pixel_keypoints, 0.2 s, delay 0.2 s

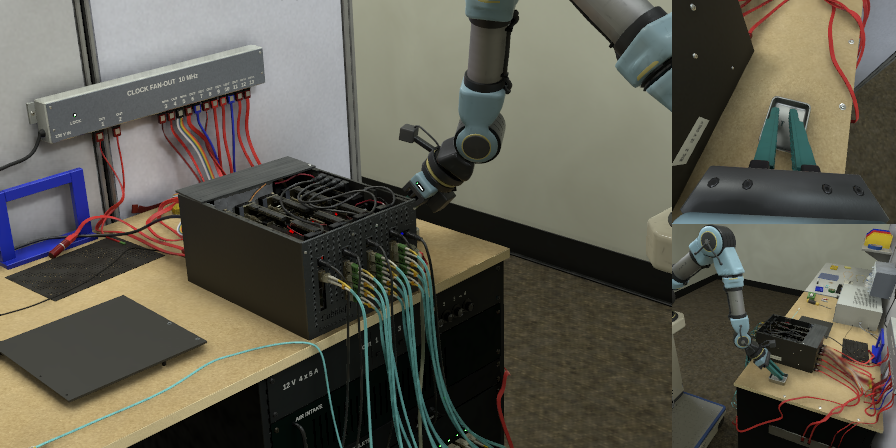R 83 5 1833, -55 58 60, 57 -26 78, 14. Camera 720, -6 -93 -37

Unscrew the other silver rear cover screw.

R569376488522445495540448490
